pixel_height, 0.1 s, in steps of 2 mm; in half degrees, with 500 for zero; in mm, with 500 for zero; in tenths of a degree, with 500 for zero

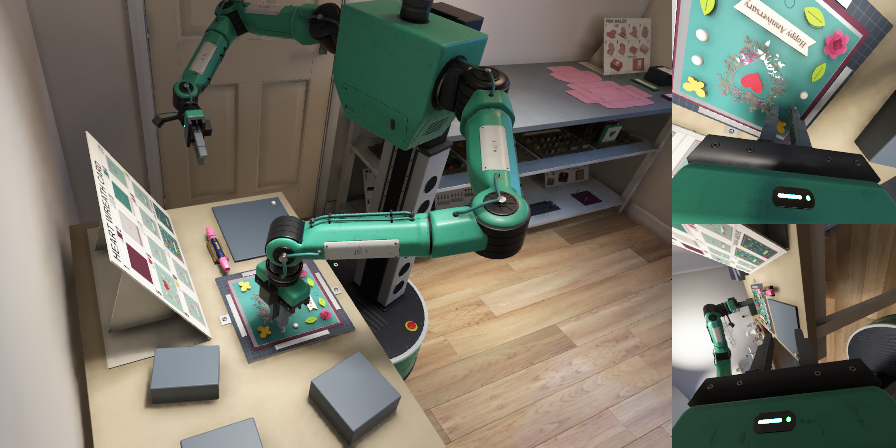R -269 722 1144, 39 44 -81, -18 90 40, 31. L -11 775 656, 0 100 0, 71 0 -70, 17. Base. Camera 1666, 9 62 78, 99 -14 0

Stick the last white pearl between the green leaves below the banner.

R202156472500500500500 L278299452500508500500 B500500500
